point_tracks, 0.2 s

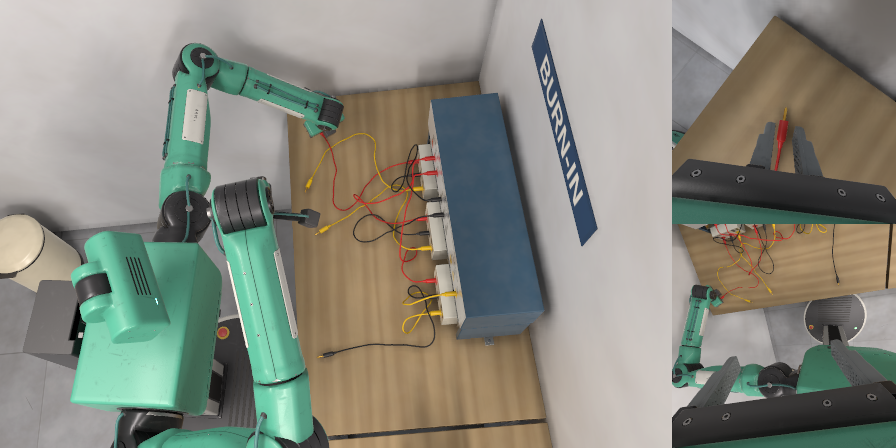R -121 2 1053, 6 13 99, 8 99 -14, 110. L -48 -298 1840, -14 2 99, 87 -48 13, 22. Base. Camera 1611, -8 -38 -92
0: (253.3, 214.4, 0.934)
1: (263.9, 188.2, 1.062)
2: (268.7, 261.0, 1.044)
10: (324.0, 118.9, 1.721)
11: (325.3, 123.2, 1.843)
12: (313.4, 129.4, 1.837)
base: (0.000, 0.000, 0.000)

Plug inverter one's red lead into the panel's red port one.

0: (253.4, 214.2, 0.934)
1: (264.0, 188.1, 1.062)
2: (268.8, 260.9, 1.044)
10: (324.3, 122.4, 1.737)
11: (325.6, 126.4, 1.858)
12: (313.9, 132.6, 1.853)
